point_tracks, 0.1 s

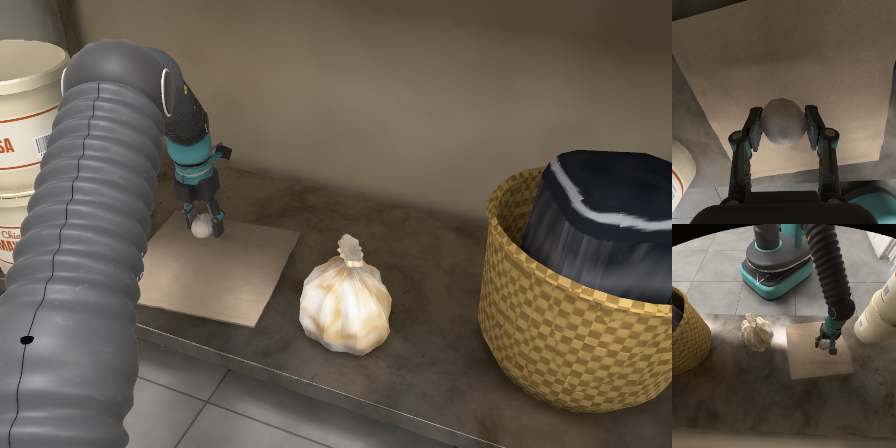R -260 3 1107, 0 76 65, 92 26 -29, 47. Camera 870, 5 -82 -57
0: (194.6, 175.1, 1.029)
1: (190.1, 220.1, 1.117)
2: (218.7, 228.7, 1.097)

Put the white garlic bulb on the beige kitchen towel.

0: (182.0, 182.3, 1.040)
1: (180.1, 226.9, 1.126)
2: (204.8, 234.2, 1.109)
